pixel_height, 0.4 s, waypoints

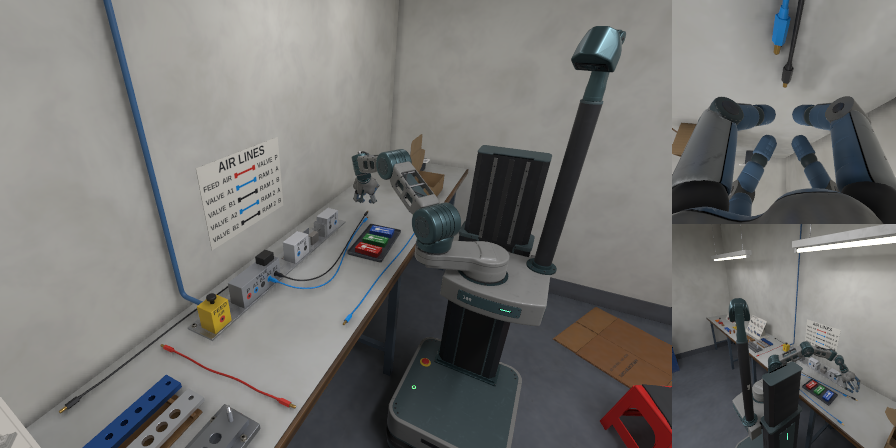R 144 717 1625, 15 80 58, -54 -43 72, 34, tips 0 -27 158, 27 0 157, 0 27 157, -26 0 157. Base. Camera 822, 0 47 88, 100 1 0

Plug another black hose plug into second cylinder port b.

R365209027500501500501t500500500i501500500m500501500r500500500 B500500500
